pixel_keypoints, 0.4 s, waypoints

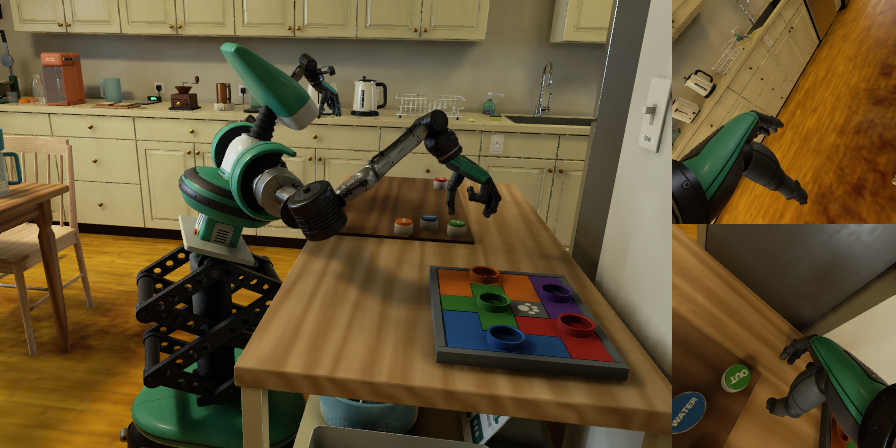R 309 -32 1179, -1 95 30, 99 4 -9, 63, tips 15 8 124, 24 85 126, 6 86 125, -10 40 66, -22 39 59. L -28 -433 2012, -2 95 32, -66 23 -72, 96, tips 15 12 123, 21 -106 124, 4 -106 125, -12 -107 122, -28 -104 102. Base. Camera 1284, 2 -95 -32

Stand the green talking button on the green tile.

R625404544602477540639477548t500500500i500500500m500500500r500500500l500500500 L493289500 B500500500
